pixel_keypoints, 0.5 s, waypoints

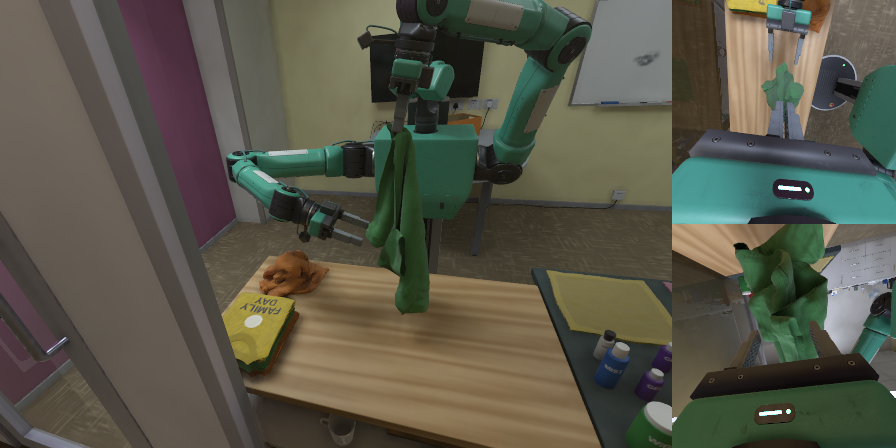R 63 21 788, 93 34 -11, 28 -49 83, 72. L 127 -202 647, -10 85 52, 32 -46 83, 4. Base. Camera 1458, -7 -88 -48

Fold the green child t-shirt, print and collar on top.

R486489496527529495534500496 L574255500561350496560353504 B500500500
